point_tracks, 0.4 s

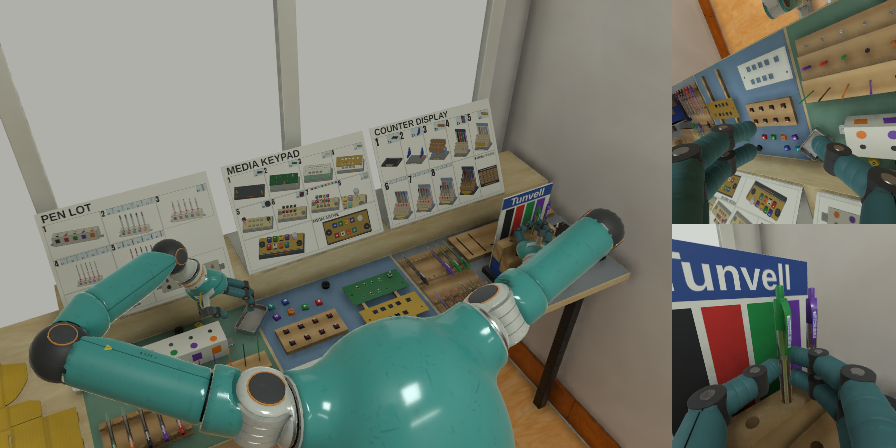R 552 3 1739, 22 -63 74, 97 16 -16, 4, tips 0 -11 144, 12 10 146, -12 11 146. L -224 188 1395, 44 53 73, -88 41 24, 50, tips 0 34 145, 12 -33 147, -12 -32 146. Base. Camera 1259, 0 -78 -63
0: (533.3, 253.0, 1.650)
1: (528.3, 223.5, 1.741)
2: (537.2, 224.9, 1.737)
3: (0.000, -0.011, 0.144)
4: (0.012, 0.010, 0.146)
5: (-0.012, 0.011, 0.146)
10: (202.7, 282.6, 1.308)
11: (221.7, 312.9, 1.404)
12: (247.9, 301.3, 1.387)
13: (0.000, 0.034, 0.145)
14: (0.012, -0.033, 0.147)
15: (-0.012, -0.032, 0.146)
base: (0.000, 0.000, 0.000)

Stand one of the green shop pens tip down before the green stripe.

0: (533.4, 253.1, 1.650)
1: (528.1, 223.7, 1.741)
2: (537.6, 225.1, 1.737)
3: (0.000, -0.012, 0.145)
4: (0.012, 0.013, 0.146)
5: (-0.012, 0.013, 0.146)
10: (202.7, 282.7, 1.308)
11: (221.7, 312.9, 1.404)
12: (248.0, 301.3, 1.387)
14: (0.012, -0.032, 0.146)
15: (-0.012, -0.033, 0.146)
